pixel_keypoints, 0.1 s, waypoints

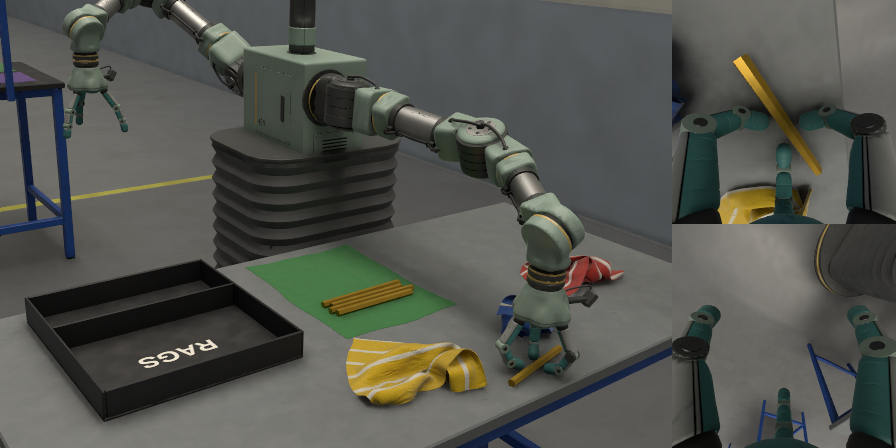R -609 -242 1959, -4 94 34, 58 30 -76, 142, tips 0 -82 147, 71 41 147, -71 41 147. L 327 236 1307, -4 94 34, 74 26 -62, 37, tips 0 27 133, 22 -13 133, -23 -14 133. Base. Camera 655, 4 -94 -34

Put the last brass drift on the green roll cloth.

R252281500244344500267364500 L704614500709721501681703499t500498500i498501500m502501500 B500500500
